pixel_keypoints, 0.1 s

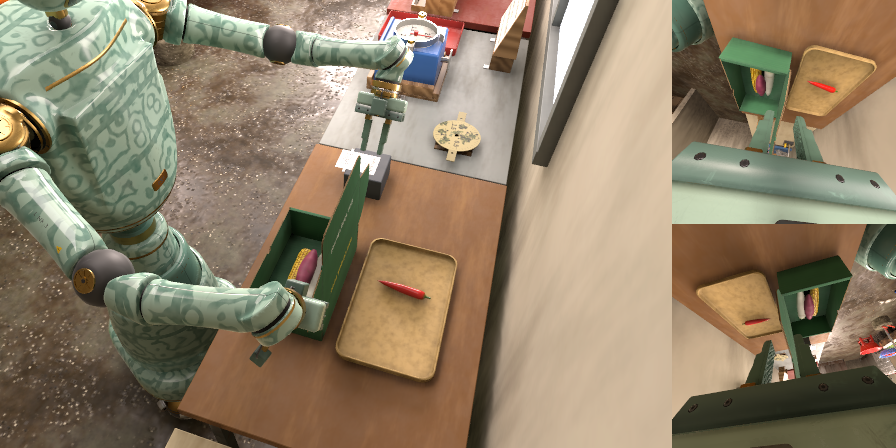R -56 147 962, 19 9 98, -95 -25 20, 29. L 85 -180 1244, -21 95 25, 95 26 -19, 29. Base. Camera 1113, 1 -65 -76

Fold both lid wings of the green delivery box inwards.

R453627521481626519459616518 L543322503541400504524394503 B500500500
